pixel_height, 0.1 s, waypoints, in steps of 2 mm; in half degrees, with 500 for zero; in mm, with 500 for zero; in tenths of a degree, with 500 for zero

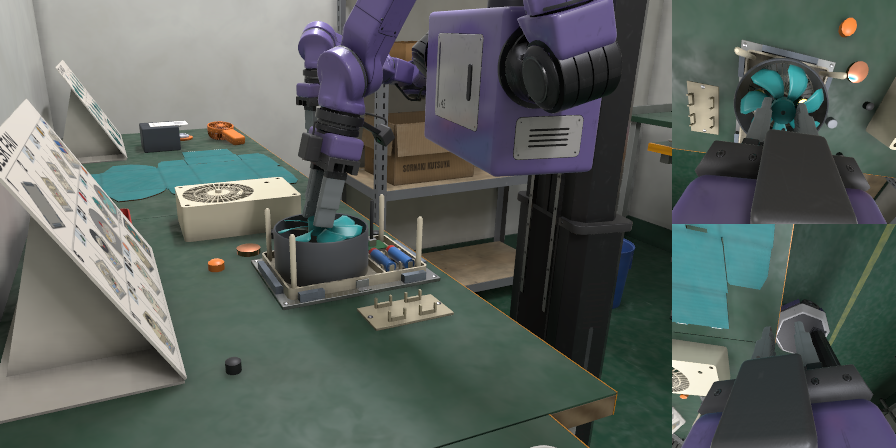R -42 245 1361, 0 100 0, 75 0 67, 31. L -28 265 817, -22 97 -9, -39 0 92, 35. Base. Camera 1163, 0 32 95, 100 1 0

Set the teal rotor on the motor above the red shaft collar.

R318135459500500500500 L317221443499501500465 B500500500
